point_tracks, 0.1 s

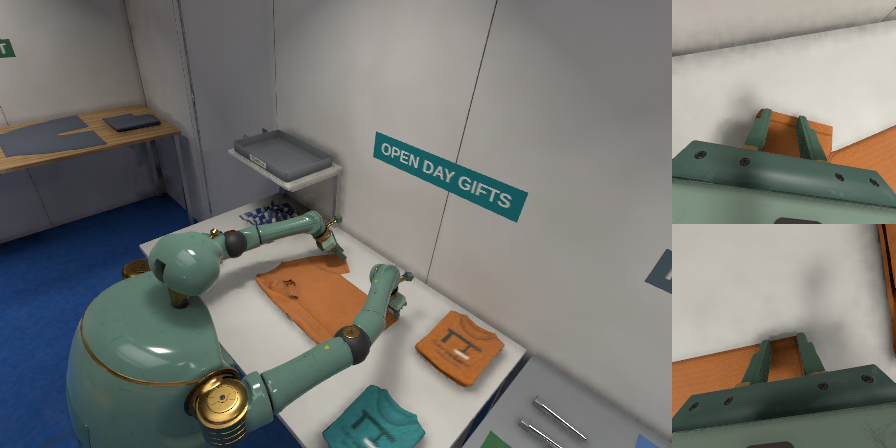R 189 298 1317, 20 66 73, 68 44 -58, 36. L 23 118 1542, 56 60 57, 24 55 -80, 36. Base. Camera 997, 5 -82 -56
0: (387.0, 291.8, 1.230)
1: (384.3, 305.7, 1.334)
2: (396.9, 315.1, 1.301)
10: (323.4, 235.3, 1.473)
11: (342.6, 257.0, 1.519)
12: (339.1, 248.5, 1.564)
base: (0.000, 0.000, 0.000)

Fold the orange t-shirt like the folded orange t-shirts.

0: (386.9, 291.9, 1.231)
1: (384.3, 305.8, 1.334)
2: (396.9, 315.2, 1.301)
10: (323.5, 235.7, 1.473)
11: (342.7, 257.4, 1.520)
12: (339.2, 248.9, 1.565)
